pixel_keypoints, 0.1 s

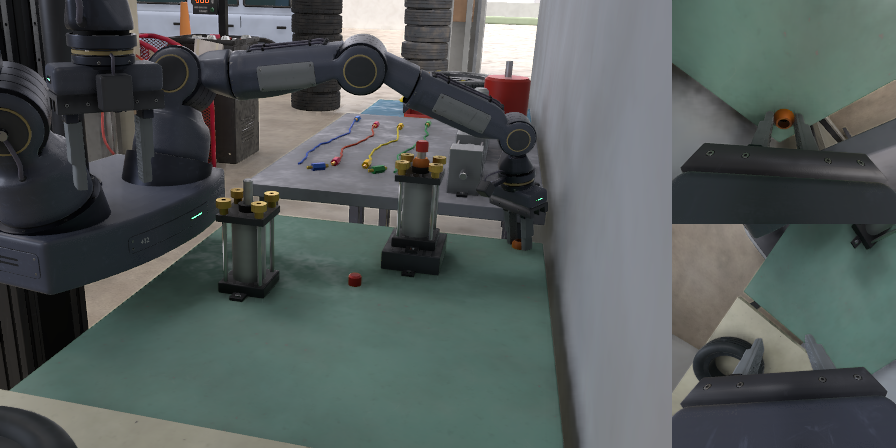R -248 -56 747, -3 94 33, 84 -15 51, 60. L 366 33 1336, 15 89 42, -50 -30 81, 29. Base. Camera 473, 3 -94 -33

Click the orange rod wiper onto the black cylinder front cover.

R269260500 L679436498677516489685521507 B500500500
